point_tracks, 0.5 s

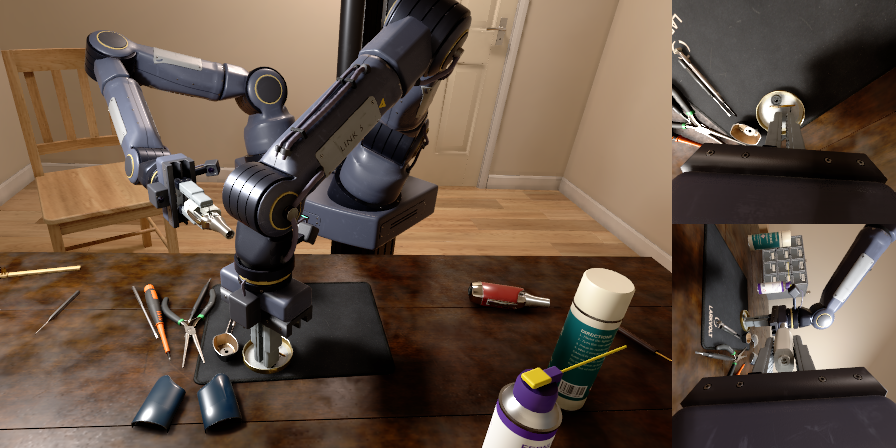R -202 -18 701, 64 39 -66, 6 -88 -47, 26. L -91 170 600, -6 88 47, 80 32 -50, 6. Camera 454, 6 -88 -47
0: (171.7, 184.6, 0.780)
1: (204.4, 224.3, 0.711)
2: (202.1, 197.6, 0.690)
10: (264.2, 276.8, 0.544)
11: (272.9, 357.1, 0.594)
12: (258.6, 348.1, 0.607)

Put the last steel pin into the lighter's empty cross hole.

0: (171.6, 184.6, 0.780)
1: (203.7, 217.0, 0.705)
2: (202.7, 205.1, 0.696)
10: (261.5, 274.1, 0.546)
11: (270.8, 354.7, 0.595)
12: (255.4, 345.0, 0.609)
